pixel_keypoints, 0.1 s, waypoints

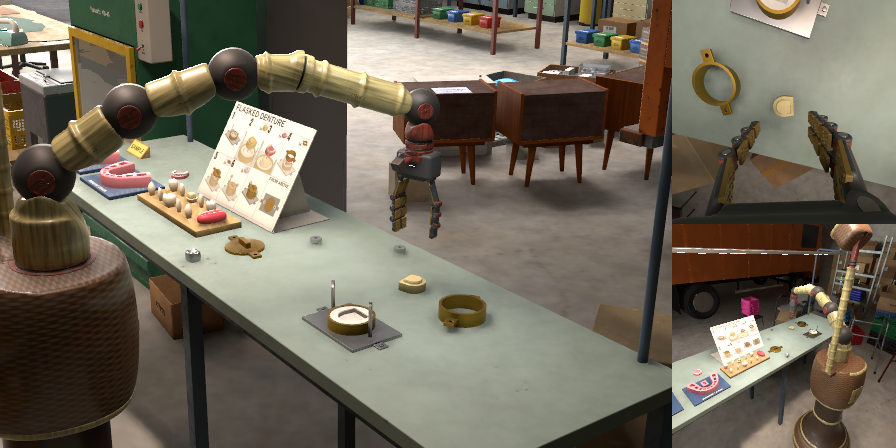R 183 5 2203, -1 94 35, -80 -21 55, 78. Base. Camera 1786, 0 -94 -35

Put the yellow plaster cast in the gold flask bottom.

R581438503597520503561505503
